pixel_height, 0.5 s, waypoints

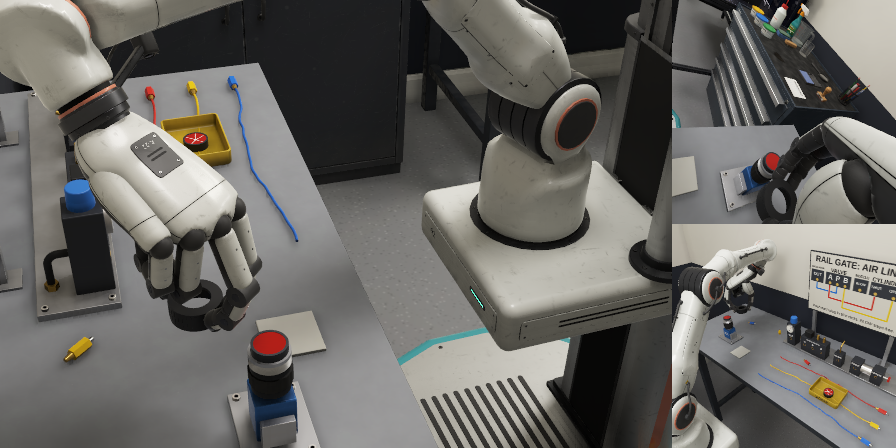R -138 621 742, -1 100 -1, 85 1 -53, 45, tips 22 33 176, 34 98 178, 9 99 177, -14 58 83, -30 58 75. Camera 786, 0 59 81, 100 0 0

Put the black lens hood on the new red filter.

R265317154502470499485t501510498i499493499m500495499r499502497l500501498
